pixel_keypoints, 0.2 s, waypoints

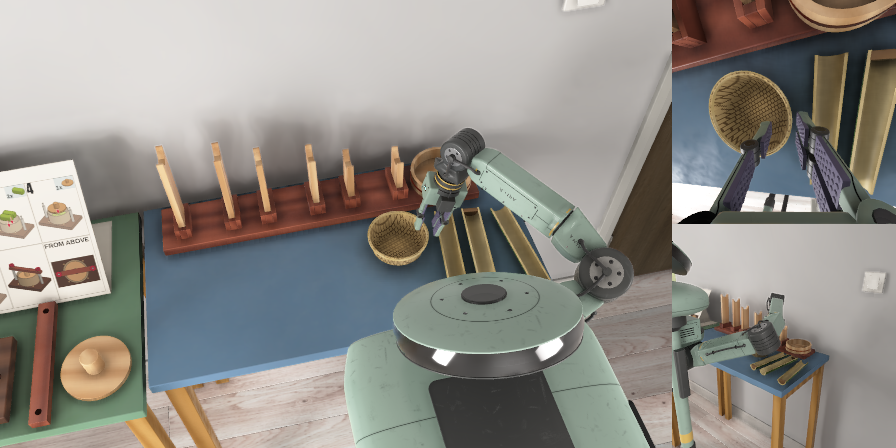R 212 -2 1571, -18 61 77, 98 9 16, 31. Base. Camera 1341, -5 -61 -79

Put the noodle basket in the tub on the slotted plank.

R607451505580500504601503504 B500500500
